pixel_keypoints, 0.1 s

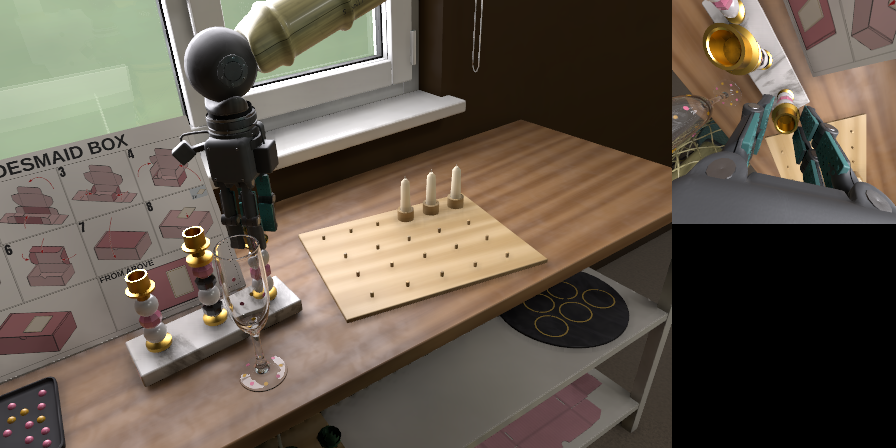R -119 5 743, 8 86 51, 22 -51 83, 37. Camera 1286, -8 -86 -51

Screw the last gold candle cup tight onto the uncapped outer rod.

R402390499416520498416490501
